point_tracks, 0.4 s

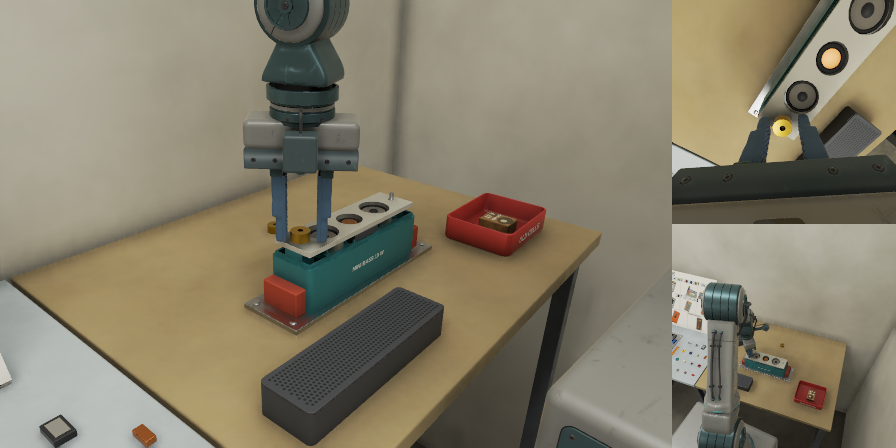R -36 5 588, -3 91 41, 100 3 2, 31. Camera 1138, 2 -91 -41
0: (301.5, 116.1, 0.539)
1: (276.7, 226.9, 0.588)
2: (325.0, 228.1, 0.589)

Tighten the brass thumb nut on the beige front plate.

0: (301.5, 115.7, 0.539)
1: (286.1, 235.7, 0.568)
2: (315.1, 219.7, 0.608)
